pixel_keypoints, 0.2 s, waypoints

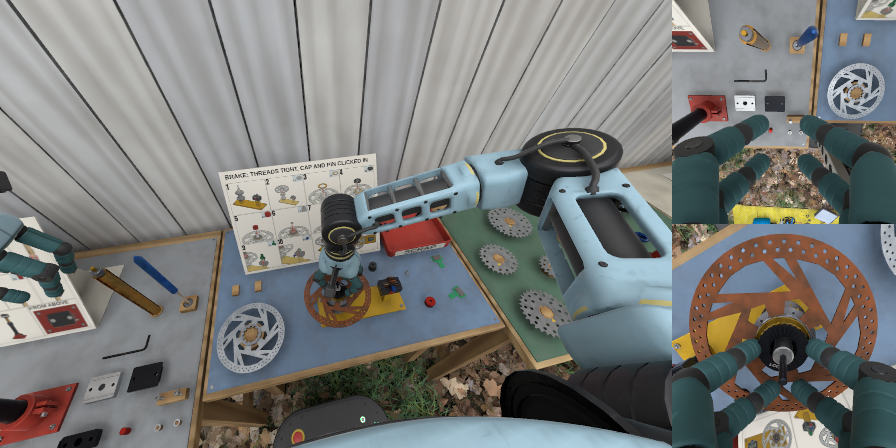R 8 138 563, 0 65 76, -97 -17 15, 33, tips 19 -25 131, 19 24 131, -19 13 128, -19 -11 128. L -410 78 331, 0 66 75, 98 -16 14, 24, tips 19 20 131, 19 -20 131, -19 -20 131, -19 20 131. Base. Camera 1400, 0 -66 -76

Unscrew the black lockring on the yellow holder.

R503543500510587502494582498t500499500i500501500m500503501r500497501 L118498501227578501187587500t500500500i500500500m500500500r500500500 B500500500
